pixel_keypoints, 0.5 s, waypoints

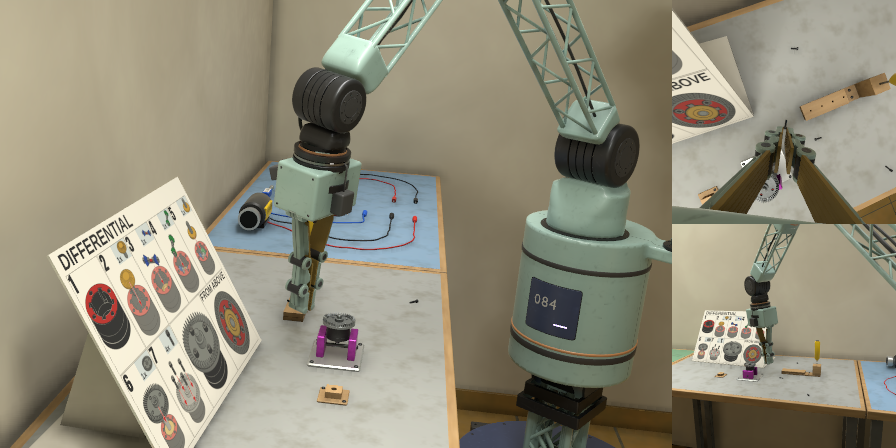R -55 122 1421, -13 92 38, 59 -23 78, 5. Base. Camera 584, 7 -96 -28

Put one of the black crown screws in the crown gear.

R497516474474605491475594488 B500500500
